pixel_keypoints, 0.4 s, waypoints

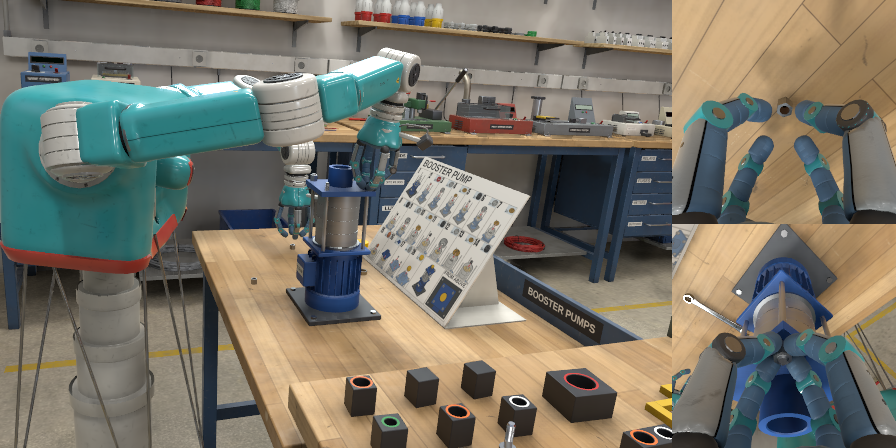R 63 -77 1139, -21 92 32, -94 -10 -33, 10, tips 0 -12 123, 9 0 122, 0 11 123, -13 0 124. L -110 23 1562, -7 96 27, 27 28 -92, 28, tips 0 20 123, 21 0 123, 0 -21 123, -21 0 123. Base. Camera 498, 7 -96 -27

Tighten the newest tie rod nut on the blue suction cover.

R547347500537441493527436507t500518488i478500485m500474482r526500482 L459444500459514502455508498t500499500i500500500m500501500r500500500 B500500500
